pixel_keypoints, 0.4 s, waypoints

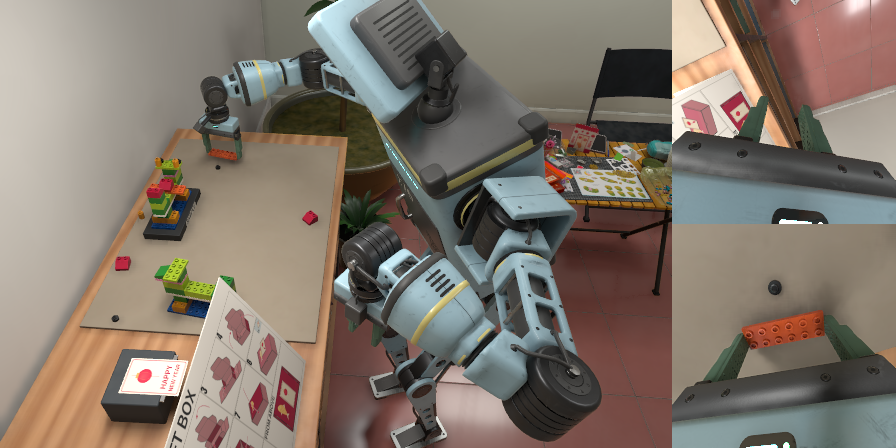R -356 -230 1598, -1 73 68, -96 -20 20, 95. L 53 194 909, -1 73 68, 79 43 -45, 40. Base. Camera 963, 1 -73 -68

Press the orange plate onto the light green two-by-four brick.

R374360401399411416363414396 L532595500540671501516647498 B500500500
